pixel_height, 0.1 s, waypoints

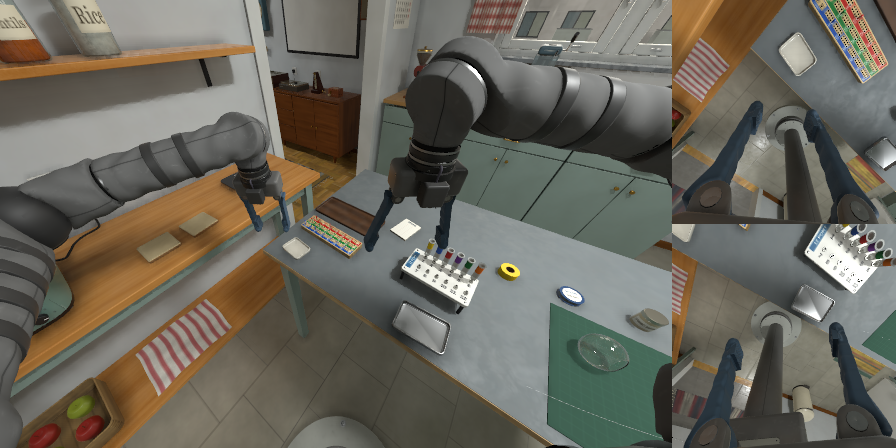R 132 312 291, 0 100 0, 100 0 5, 124. L -175 418 453, 1 100 9, 100 -1 -3, 60. Camera 633, 0 68 74, 100 0 0

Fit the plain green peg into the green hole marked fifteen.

R404240321500500500500 L286217195510507499460
